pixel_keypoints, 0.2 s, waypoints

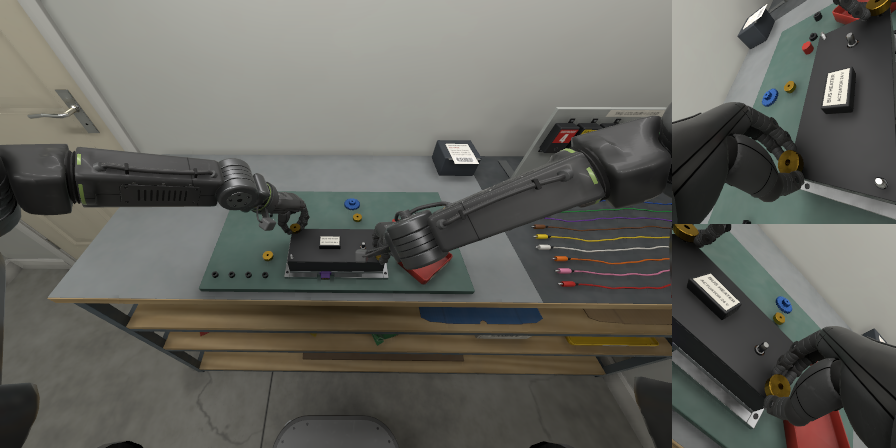R 99 66 564, 0 66 75, -6 -75 66, 19, tips 13 24 104, 20 55 105, 5 56 105, -8 34 50, -18 33 46. L -99 8 617, -2 67 74, -73 50 -46, 19, tips 13 -24 104, 20 -55 105, 5 -56 106, -8 -34 52, -17 -33 47. Base. Head 0 49. Camera 562, 0 -66 -75

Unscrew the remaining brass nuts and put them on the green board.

R552488500547548511540538490t500513496i499492498m500493497r500500498l500500499 L451446497455508502460498497t501488496i499507498m500509496r500500500l500501499 B500500500 E500500
